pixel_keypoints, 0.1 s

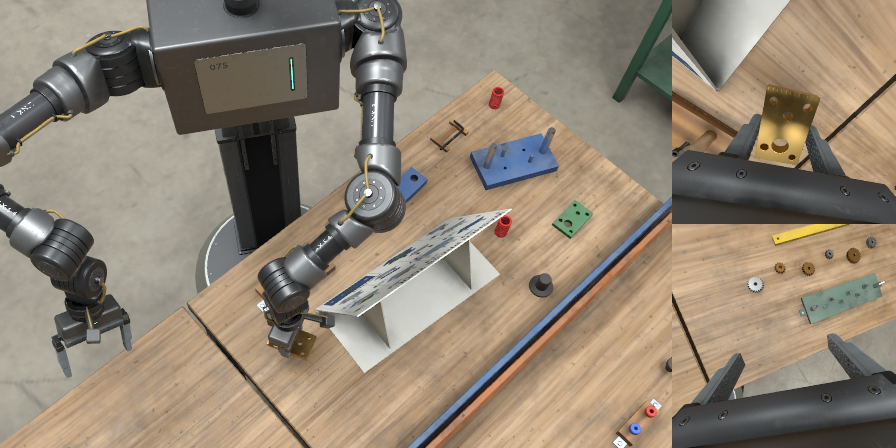R -461 256 1461, -3 80 60, -80 34 -49, 110. L -99 257 1680, 1 51 86, -38 80 -47, 58. Base. Camera 1679, 1 -48 -88

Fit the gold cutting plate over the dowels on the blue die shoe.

R252627500 L449600490446657489459619488 B500500500
